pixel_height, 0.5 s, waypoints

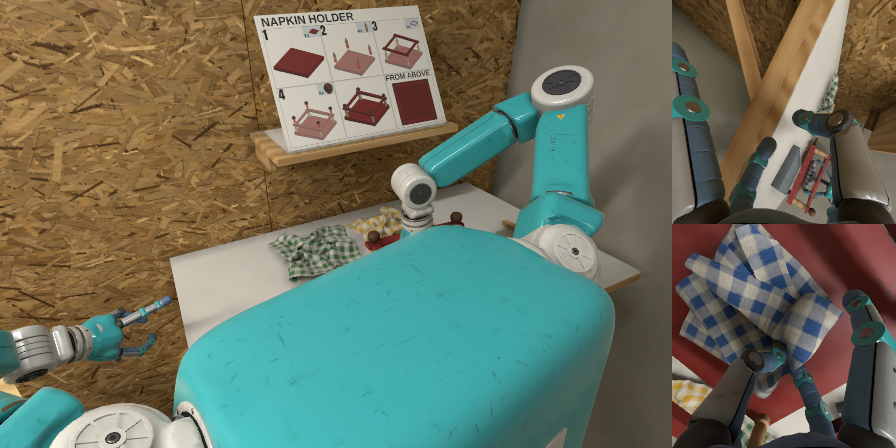R 164 529 722, 16 99 6, -91 17 -37, 0, tips 0 -2 123, 71 0 123, 0 10 123, -71 0 123. L -401 569 625, 43 49 76, -58 -50 65, 26, tips 0 20 123, 94 0 110, 0 -20 123, -92 0 112. Base. Camera 603, -2 49 87, 100 4 0

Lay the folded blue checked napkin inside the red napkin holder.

R422277063496500507500t500535462i501500500m500455444r500500500 L145328034500500500499t500500500i503500497m500499500r496500496 B500500500
